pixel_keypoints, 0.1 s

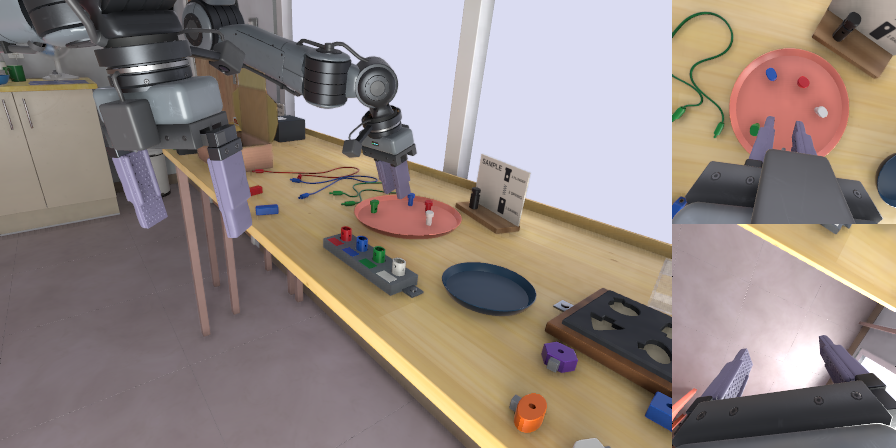R -138 -8 379, 10 89 45, 93 8 -36, 94. L 117 -70 766, 26 79 55, 58 33 -75, 27. Base. Camera 312, 1 -91 -41

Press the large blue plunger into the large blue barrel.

R319292501 L558357516574443529555435518 B500500500
